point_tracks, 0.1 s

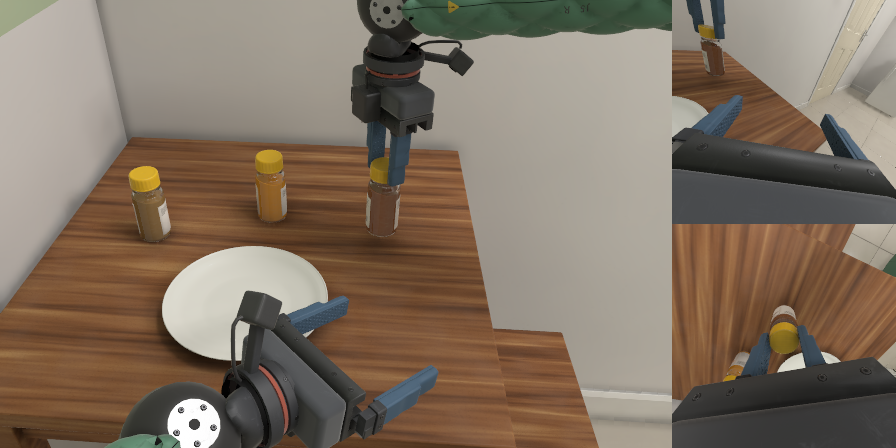R 64 -73 758, -1 81 59, 48 52 -71, 38. L 40 114 568, 74 -23 63, 65 45 -61, 110. Camera 1266, 1 -81 -59
0: (391.3, 76.8, 0.688)
1: (373.2, 156.0, 0.779)
2: (397.4, 176.4, 0.738)
10: (276.0, 393.0, 0.492)
11: (427.3, 382.8, 0.528)
12: (332.6, 305.2, 0.607)

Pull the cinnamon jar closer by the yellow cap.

0: (398.3, 88.2, 0.647)
1: (380.7, 172.4, 0.735)
2: (402.2, 190.8, 0.701)
10: (275.8, 393.4, 0.492)
11: (427.3, 383.2, 0.528)
12: (332.5, 305.4, 0.607)
